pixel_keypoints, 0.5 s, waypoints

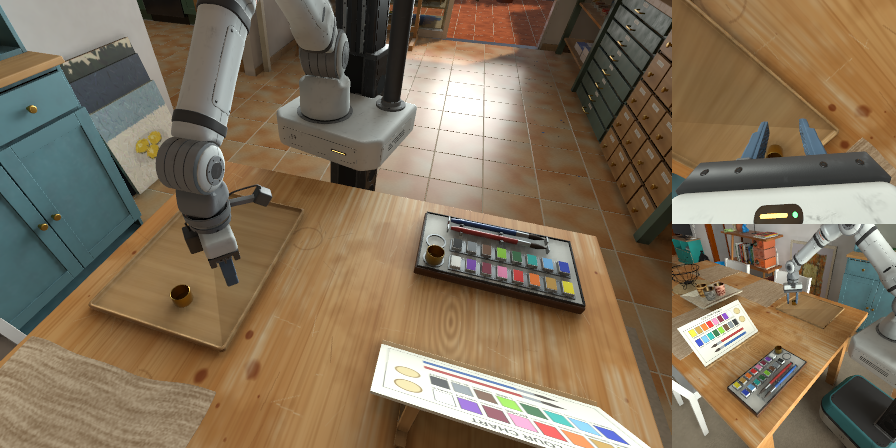R -197 81 622, 0 72 70, 46 62 -64, 43. Camera 574, 1 -72 -70

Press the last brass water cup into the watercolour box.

R317513494338563495344600495
